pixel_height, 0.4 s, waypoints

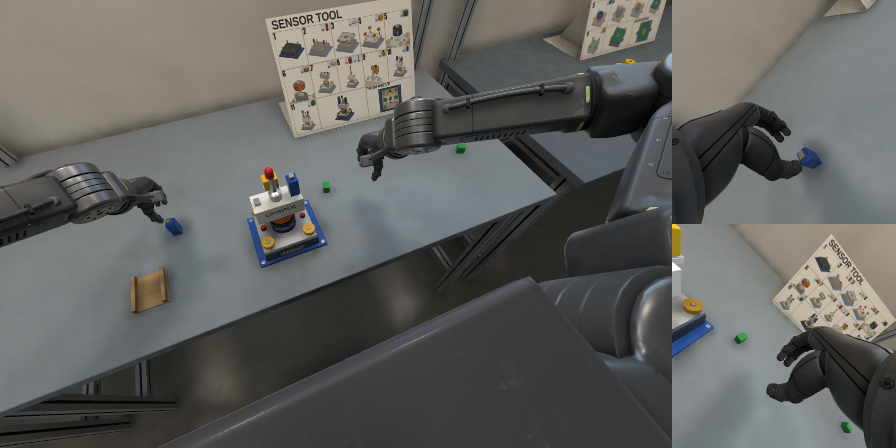R 74 452 433, 0 100 0, -38 0 93, 33, tips 12 16 105, 19 62 106, 5 62 106, -8 33 56, -18 33 50. L -380 493 352, 0 100 0, 30 0 -95, 35, tips 13 -15 104, 20 -64 105, 5 -63 105, -8 -34 56, -18 -33 50. Base. Head -23 57. Camera 584, 0 84 54, 100 0 0

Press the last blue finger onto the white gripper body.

R368168132500500500501t500500500i500500500r500500499l501500499 L161212080500499500501t500500500i500500500m500500500r500500500l500500500 B500500500
